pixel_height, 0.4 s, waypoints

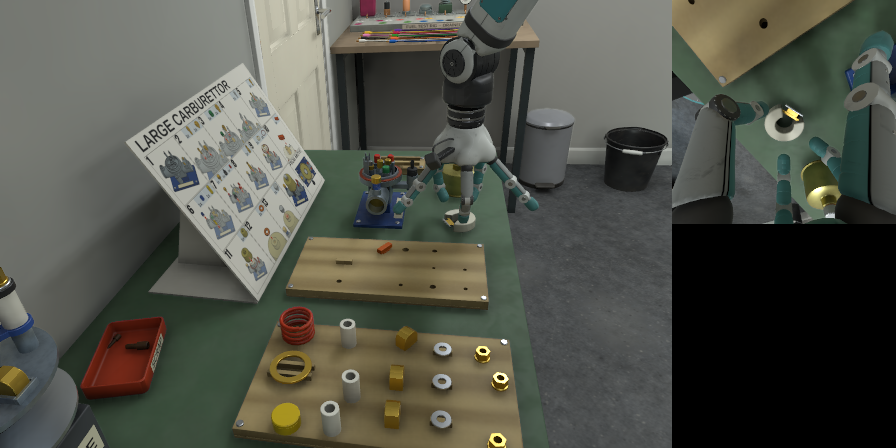R 188 448 792, 0 100 -1, 9 1 100, 68, tips 0 -42 146, 110 -35 132, 25 34 147, -25 34 147, -113 -37 129. Base. Camera 492, -4 51 86, 100 7 0

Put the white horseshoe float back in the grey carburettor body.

R459215017500498500499t500500500i504498496m500500500r500500500l500500500 B500500500
